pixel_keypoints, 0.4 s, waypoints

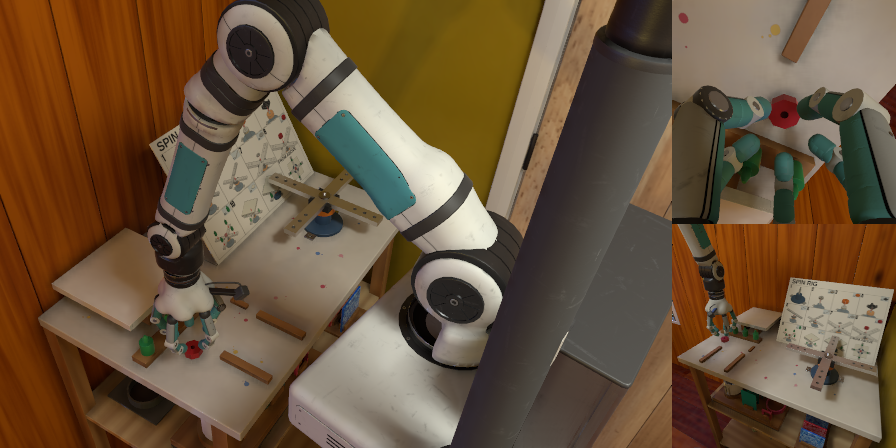R -268 202 1118, -6 76 65, -82 33 -47, 45, tips 0 -31 147, 29 -9 147, 18 25 147, -18 24 147, -29 -9 147. Base. Camera 952, 7 -76 -65

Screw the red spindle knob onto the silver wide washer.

R351620527374671526340695524t500500500i500500500m500500500r500500500l500500500 B500500500
